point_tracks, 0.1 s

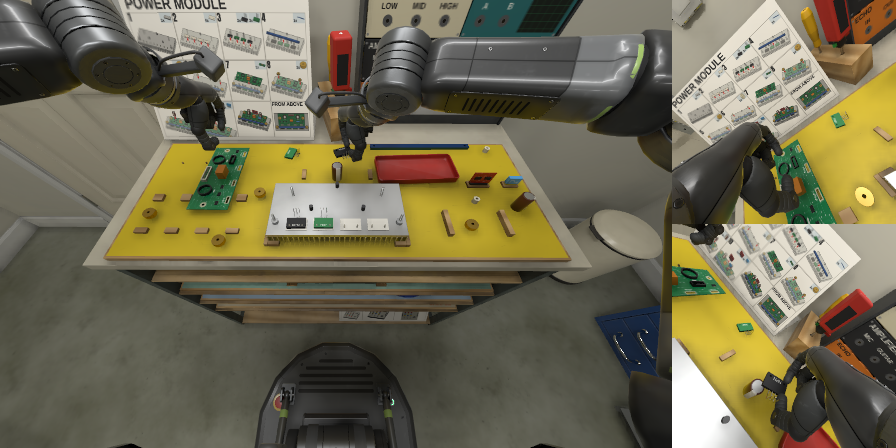R 31 -157 491, 0 54 84, -31 -80 51, 8, tips 18 30 107, 18 62 108, 6 45 62, -10 42 56, -22 41 51. L -238 -175 458, 0 54 84, 0 84 -54, 17, tips 17 -24 106, 17 -70 108, 6 -43 74, -10 -40 66, -22 -39 60. Base. Head 0 45. Camera 410, 0 -54 -84
0: (352.7, 95.5, 0.390)
1: (351.4, 155.4, 0.484)
2: (347.0, 147.1, 0.498)
3: (0.018, 0.030, 0.107)
4: (0.018, 0.062, 0.108)
5: (0.006, 0.045, 0.062)
6: (-0.010, 0.042, 0.056)
7: (-0.022, 0.041, 0.051)
10: (186.0, 73.0, 0.357)
11: (216.1, 143.6, 0.448)
12: (221.1, 131.9, 0.468)
13: (0.017, -0.024, 0.106)
14: (0.017, -0.070, 0.108)
15: (0.006, -0.043, 0.074)
16: (-0.010, -0.040, 0.066)
17: (-0.022, -0.039, 0.060)
base: (0.000, 0.000, 0.000)
head: (0.000, 0.785)

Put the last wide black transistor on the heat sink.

0: (357.0, 102.0, 0.377)
1: (355.2, 160.4, 0.474)
2: (349.0, 155.3, 0.482)
3: (0.018, 0.036, 0.104)
4: (0.019, 0.056, 0.105)
5: (0.006, 0.044, 0.063)
6: (-0.011, 0.042, 0.056)
7: (-0.021, 0.041, 0.051)
10: (186.3, 73.2, 0.356)
11: (216.3, 143.8, 0.448)
12: (221.4, 131.9, 0.468)
13: (0.016, -0.023, 0.106)
15: (0.006, -0.044, 0.073)
17: (-0.021, -0.039, 0.060)
